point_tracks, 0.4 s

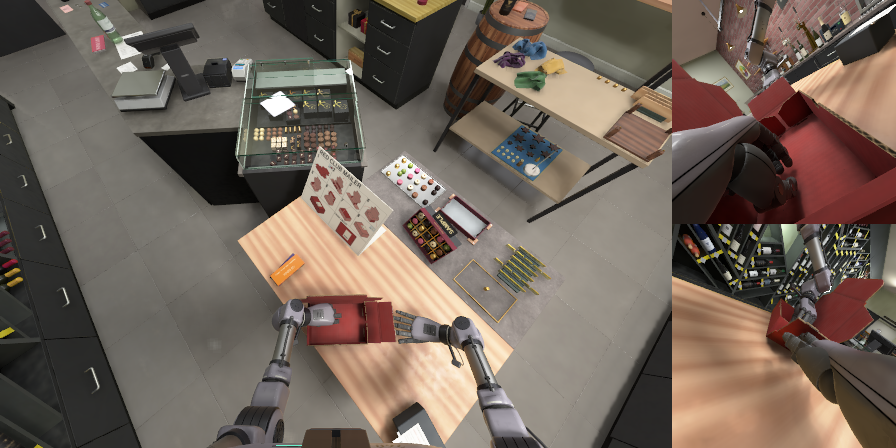R 290 426 884, -20 35 91, -96 -28 -10, 30, tips 56 104 74, 31 147 89, 5 150 106, -20 145 97, -44 122 86. L -18 387 908, 28 37 88, -95 19 23, 14, tips 17 -34 122, 22 -64 125, 5 -63 125, -11 -40 66, -27 -38 60. Base. Head 0 66. Camera 1886, 0 -41 -91
0: (425.7, 333.8, 0.774)
1: (414.2, 332.3, 0.887)
2: (402.6, 329.4, 0.882)
3: (0.056, 0.104, 0.074)
4: (0.031, 0.147, 0.089)
5: (0.005, 0.150, 0.106)
6: (-0.020, 0.145, 0.097)
7: (-0.044, 0.122, 0.086)
10: (320.3, 318.7, 0.801)
11: (326.6, 318.8, 0.911)
12: (334.4, 318.0, 0.904)
13: (0.017, -0.034, 0.122)
14: (0.022, -0.064, 0.125)
15: (0.005, -0.063, 0.125)
16: (-0.011, -0.040, 0.066)
17: (-0.027, -0.038, 0.060)
base: (0.000, 0.000, 0.000)
head: (0.001, 1.153)

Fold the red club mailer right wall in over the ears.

0: (416.3, 330.2, 0.762)
1: (405.7, 329.2, 0.874)
2: (393.8, 327.8, 0.867)
3: (0.056, 0.105, 0.074)
4: (0.031, 0.146, 0.092)
5: (0.005, 0.153, 0.102)
10: (321.0, 319.4, 0.807)
11: (326.1, 319.5, 0.918)
12: (336.4, 318.4, 0.908)
13: (0.013, -0.024, 0.126)
14: (0.022, -0.063, 0.125)
17: (-0.027, -0.037, 0.060)
base: (0.000, 0.000, -0.001)
head: (-0.001, 1.153)
